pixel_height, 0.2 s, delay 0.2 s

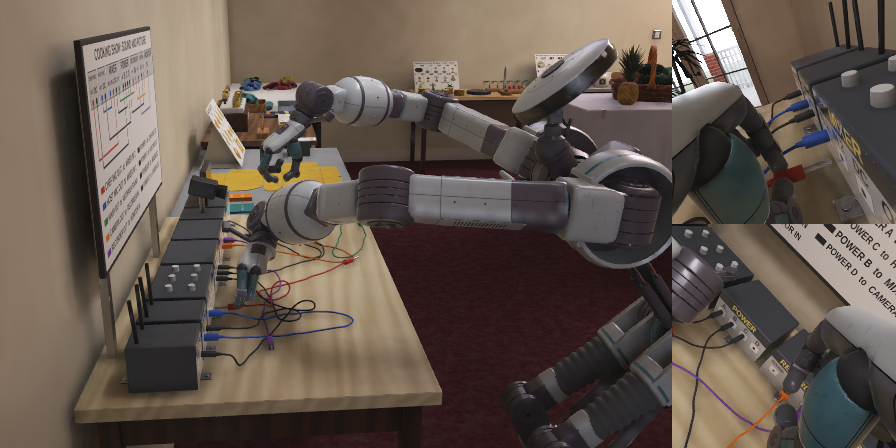R -154 474 1885, 0 100 1, -89 0 -45, 4, tips 24 41 133, 26 76 135, 9 54 93. L -224 672 1478, -23 89 -39, -16 36 92, 1, tips 26 -42 133, 27 -69 136, 9 -56 77. Base. Camera 702, 0 30 95, 100 0 0

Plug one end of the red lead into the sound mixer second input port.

R280181228500500500501t500500500i500500500m500499499 L236307033500501500499t501491496i501507496m500500501 B500500500
